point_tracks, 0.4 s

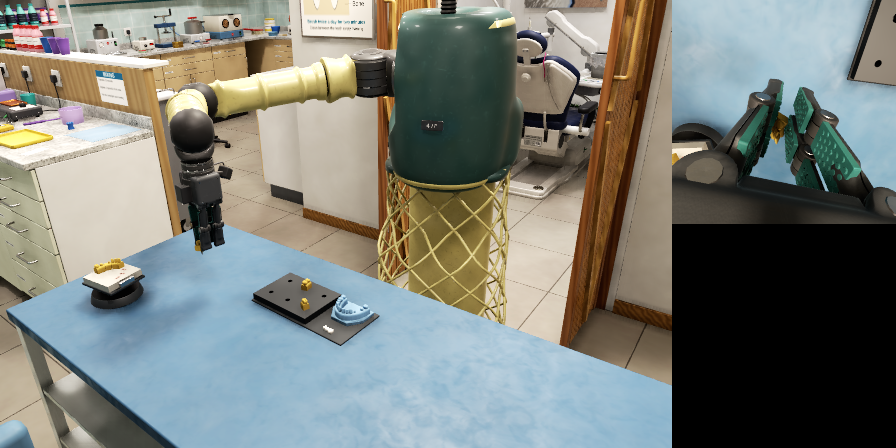R -269 29 1128, 5 91 41, 63 29 -72, 15. Camera 611, -4 -91 -42
0: (199.6, 183.4, 1.080)
1: (204.4, 234.3, 1.141)
2: (212.0, 239.2, 1.116)

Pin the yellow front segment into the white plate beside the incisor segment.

0: (168.4, 186.6, 1.071)
1: (181.0, 236.8, 1.134)
2: (175.1, 243.3, 1.106)
